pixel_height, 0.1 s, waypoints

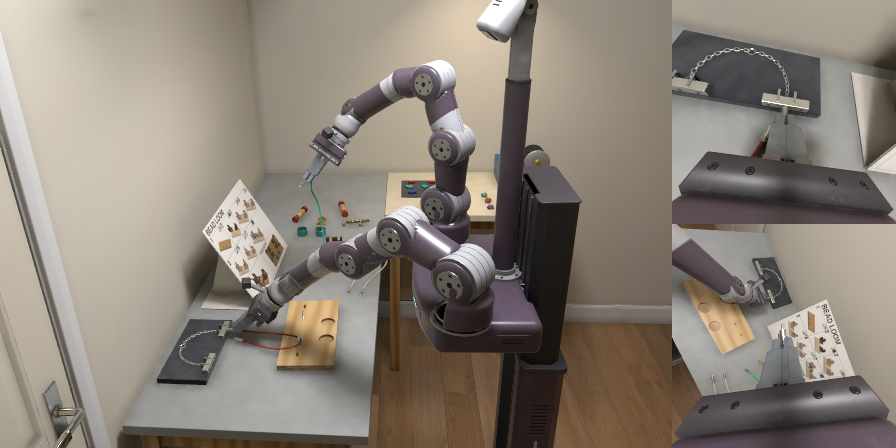R -103 611 1605, -62 75 -25, -78 -54 31, 3. L -316 985 1434, -75 66 7, 10 0 99, 3. Base. Camera 1021, -2 43 90, 100 4 0

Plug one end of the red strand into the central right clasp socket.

R307177409499501499497 L238325036500500499497 B500500500
